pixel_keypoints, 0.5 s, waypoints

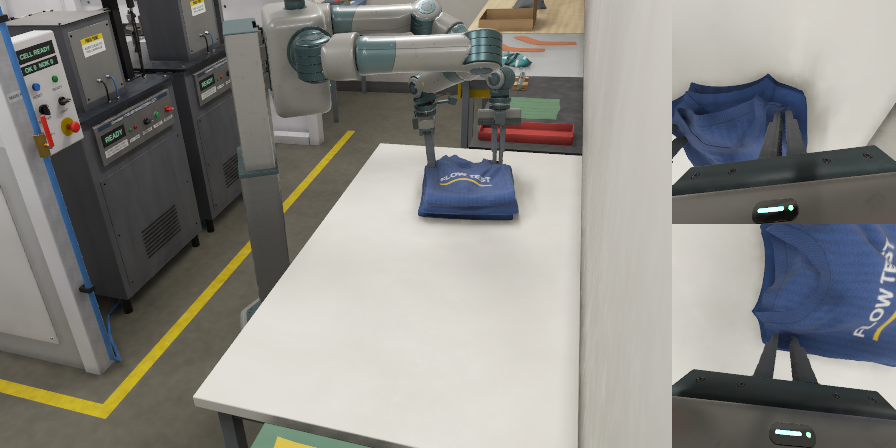R 311 -203 1976, 18 86 47, -16 50 -85, 22. L 517 -200 1944, 3 97 24, 98 2 -17, 7. Base. Camera 1687, -7 -87 -49

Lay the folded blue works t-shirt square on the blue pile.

R589354501593402501593410501 L664350501669407500657407501 B500500500
